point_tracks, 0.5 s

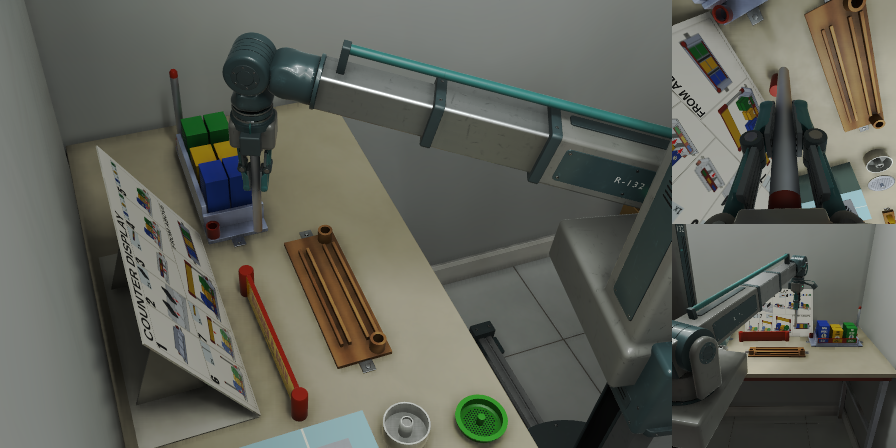R -134 -73 1305, -4 70 71, 100 6 -1, 15. Base. Camera 1963, 4 -70 -71
0: (252.2, 121.7, 1.220)
1: (244.6, 178.3, 1.306)
2: (265.2, 179.6, 1.305)
base: (0.000, 0.000, 0.000)

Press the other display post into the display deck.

0: (201.9, 103.0, 1.284)
1: (201.9, 158.4, 1.370)
2: (213.3, 159.0, 1.370)
